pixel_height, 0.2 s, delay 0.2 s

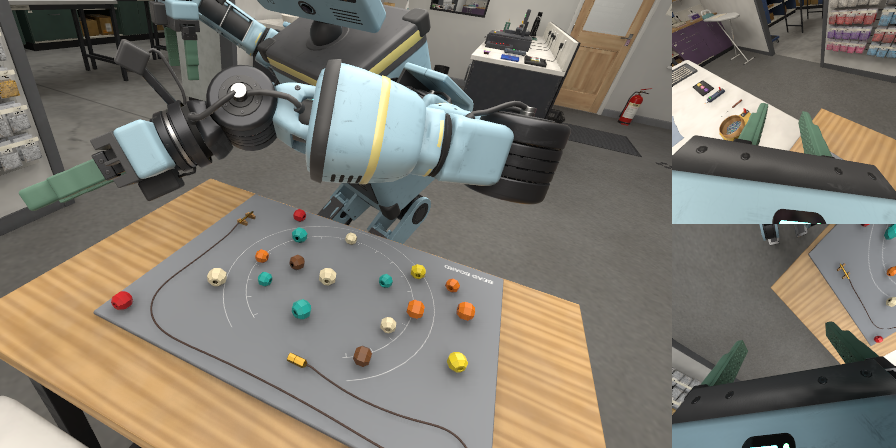R -298 194 814, 0 100 0, 59 0 -81, 110. L -259 211 320, -86 39 -33, -17 40 90, 45. Base. Camera 475, 6 56 83, 99 -11 0

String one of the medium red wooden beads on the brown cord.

R182065281 L086278152569448464500 B500500500
